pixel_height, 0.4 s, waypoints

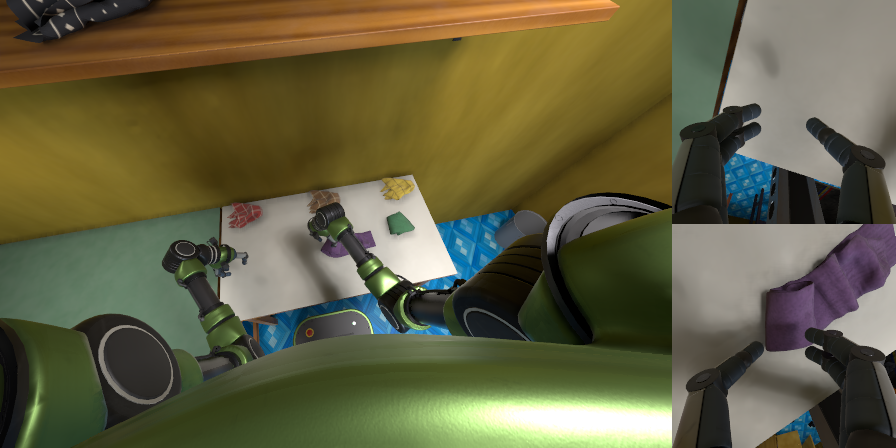R -39 876 366, 20 98 -7, 92 -21 -33, 45, tips 0 -31 146, 12 31 146, -12 31 147. L -384 840 244, 0 100 0, 85 0 53, 50, tips 0 34 145, 12 -33 146, -12 -33 146. Base. Head -11 63. Camera 945, 0 89 45, 100 0 0

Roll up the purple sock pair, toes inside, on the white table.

R326241037500513500488t500506499i500494499m500494499 L235266106500500500501t500500500i500500500m500500500 B500500500 E500500
